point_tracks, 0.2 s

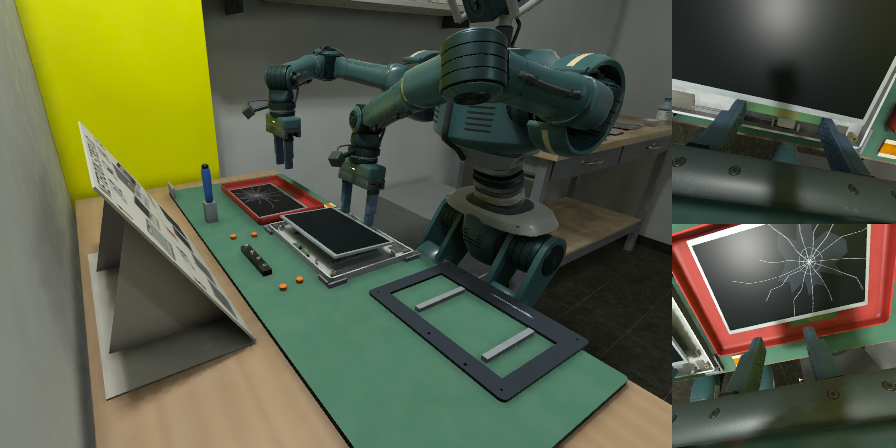R -137 -164 1026, -1 91 42, -54 -36 76, 43. L 46 -21 877, -9 94 34, -54 -33 78, 79. Base. Camera 392, 2 -91 -41
0: (281.3, 114.5, 0.976)
1: (288.6, 163.8, 1.002)
2: (278.2, 158.3, 1.049)
10: (361.3, 161.1, 0.837)
11: (343.1, 207.0, 0.916)
12: (368.4, 220.7, 0.838)
base: (0.000, 0.000, 0.000)

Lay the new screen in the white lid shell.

0: (281.2, 114.5, 0.976)
1: (288.6, 163.8, 1.002)
2: (278.2, 158.3, 1.050)
10: (361.3, 164.4, 0.841)
11: (344.1, 210.5, 0.916)
12: (367.0, 223.0, 0.846)
